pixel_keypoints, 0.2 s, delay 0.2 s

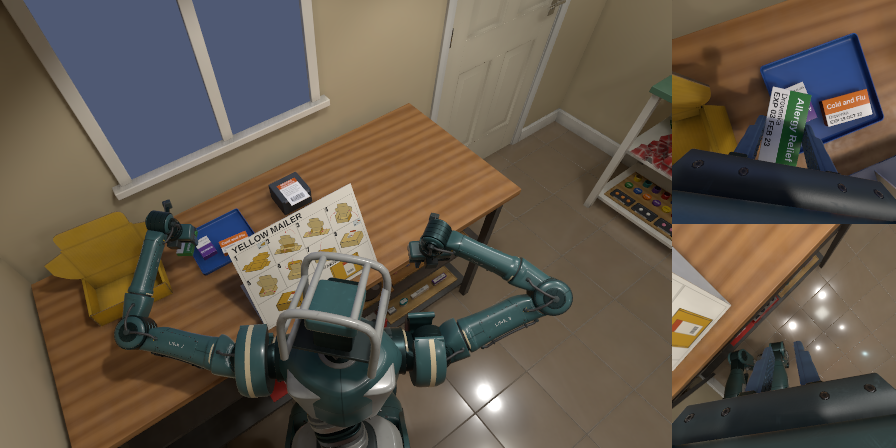R 258 115 1266, 3 43 90, 100 -6 -1, 28. L -487 59 1406, 2 31 95, 100 -2 -2, 49. Base. Camera 2095, -5 -61 -79

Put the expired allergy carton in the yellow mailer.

R593534500 L330526482350537486331544479 B500500500
